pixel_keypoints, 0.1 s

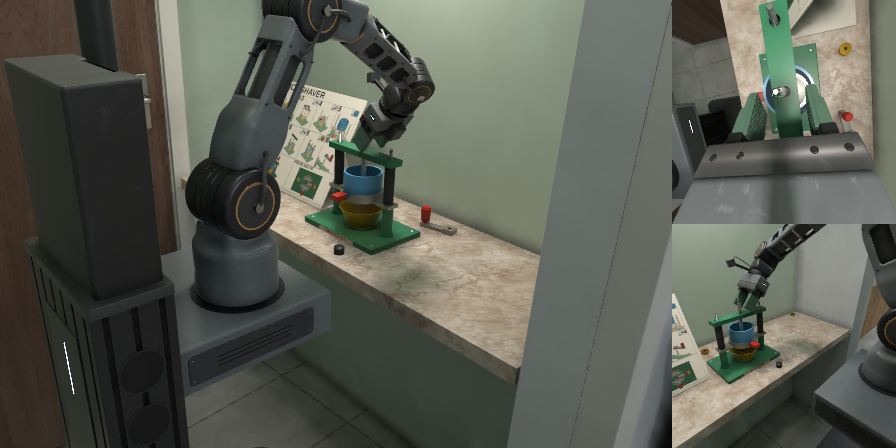R 76 -187 1345, -42 53 74, 76 -24 60, 50. Base. Camera 591, 2 -92 -40

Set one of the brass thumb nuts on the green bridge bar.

R560296489523355490545348490 B500500500
